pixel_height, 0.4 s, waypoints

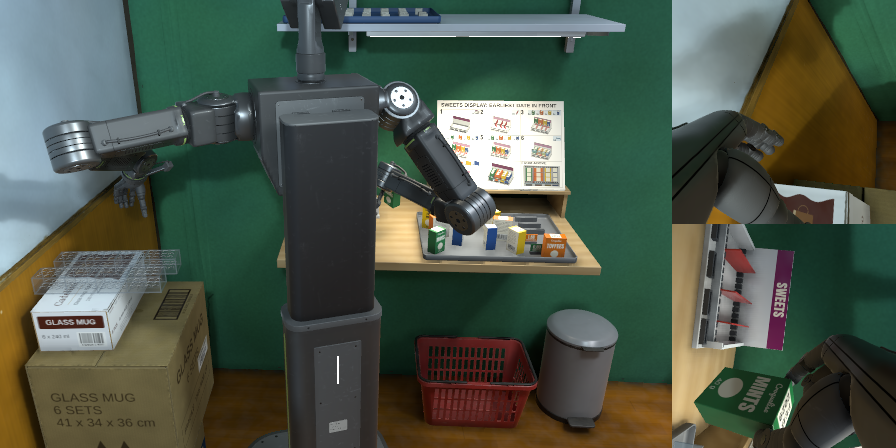R 169 639 1751, 56 58 58, -60 -20 78, 25, tips 13 14 105, 12 65 105, 5 38 53, -8 36 47, -18 35 42. L -547 620 1535, 0 100 0, 65 0 -76, 81, tips 13 10 103, 18 -89 104, 3 -90 105, -11 -90 102, -24 -88 86. Base. Camera 802, 0 40 92, 100 0 0

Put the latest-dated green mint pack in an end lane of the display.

R352180162483442499485t501513498i501487498m500500500r499499500l501499501 L136208181500500500500 B500500500
